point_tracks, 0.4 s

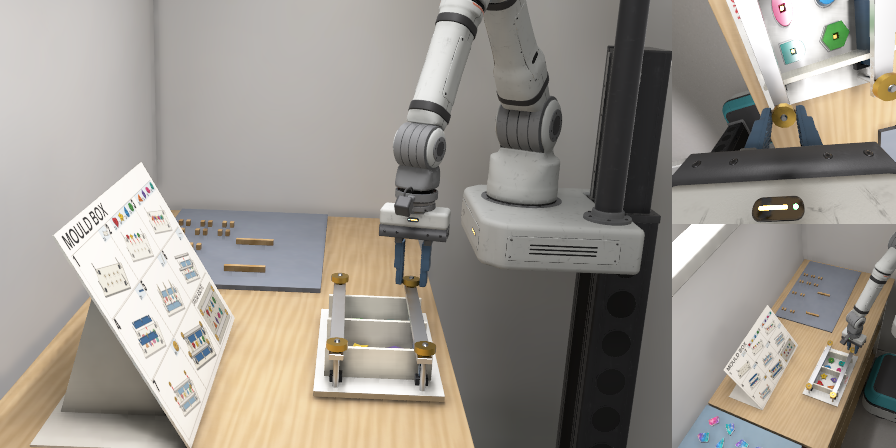R 127 90 1411, -3 96 26, -97 -9 22, 29. Base. Camera 537, 4 -96 -27
0: (414.8, 207.2, 1.380)
1: (425.1, 278.1, 1.406)
2: (396.1, 274.9, 1.417)
base: (0.000, 0.000, 0.000)

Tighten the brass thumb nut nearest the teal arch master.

0: (415.2, 207.4, 1.379)
1: (428.1, 278.5, 1.405)
2: (393.3, 274.5, 1.418)
